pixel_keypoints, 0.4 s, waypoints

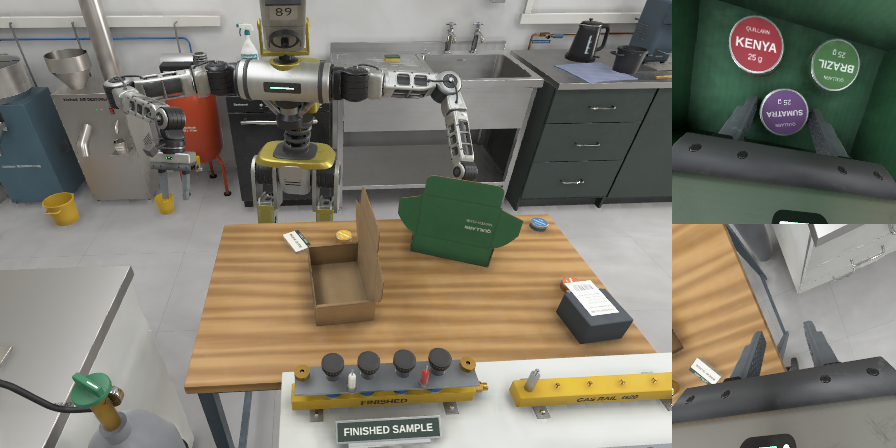R -451 -82 1175, -4 96 28, -99 -7 8, 50. L 385 33 1383, -11 95 29, -95 -19 24, 65. Base. Camera 883, 1 -80 -61

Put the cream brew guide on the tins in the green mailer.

R337391500 L622402428601457430629463430 B500500500
